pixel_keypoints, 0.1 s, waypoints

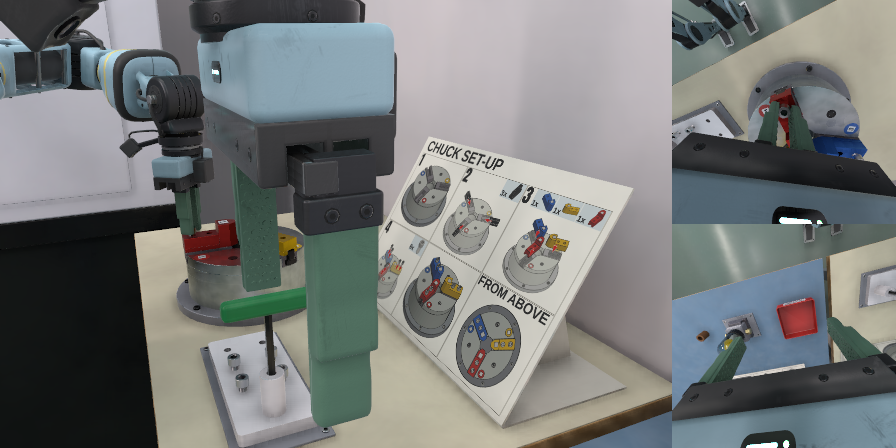R -20 41 241, 2 95 31, -36 -28 89, 110. L -244 2 890, 2 95 30, 25 -30 92, 15. Base. Camera 413, -2 -95 -31

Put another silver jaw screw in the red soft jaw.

R441215501 L348396501359498493354503509 B500500500
